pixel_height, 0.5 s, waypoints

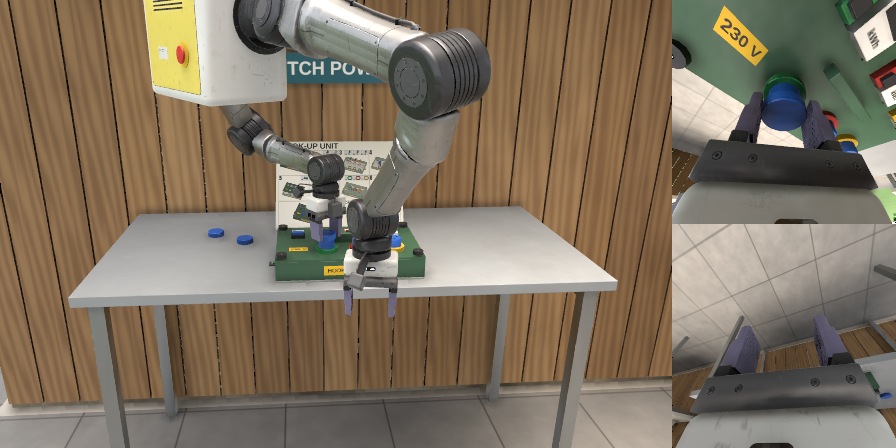R 65 481 920, 0 100 0, -99 0 12, 67. L -25 502 1370, 0 100 0, 78 0 63, 49. Base. Camera 614, 0 33 94, 100 0 0

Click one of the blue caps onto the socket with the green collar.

R369305133 L325241087500500500490 B500500500
